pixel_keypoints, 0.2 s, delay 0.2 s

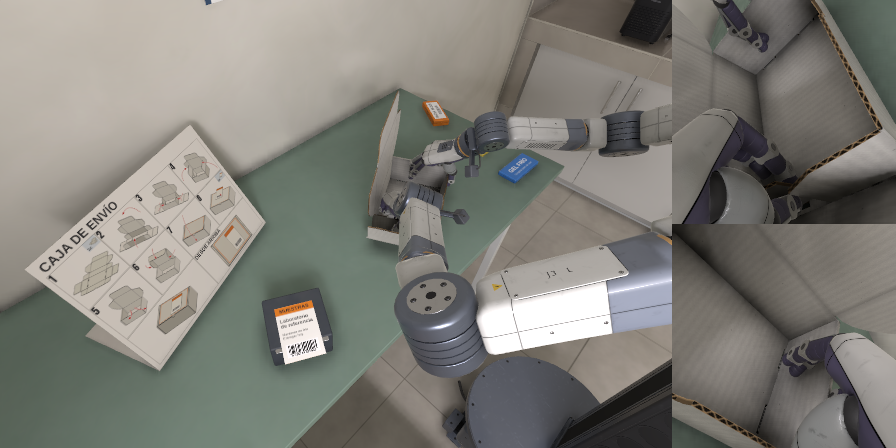R 265 -124 1068, 9 50 86, -93 -26 25, 82, tips 17 7 123, 24 106 124, 11 101 126, -8 39 63, -21 39 59. L 145 9 968, -21 63 75, -11 75 -66, 0, tips 13 -37 123, 21 -49 123, 5 -49 124, -10 -44 55, -22 -42 51. Base. Camera 764, 0 -66 -75

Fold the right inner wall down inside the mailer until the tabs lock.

R598398528612447521579437523t500503500i500500500m498503500r499501502l500500500 L572454501556508500556499500t507466483i499513494m499516491r500500500l500500500 B500500500
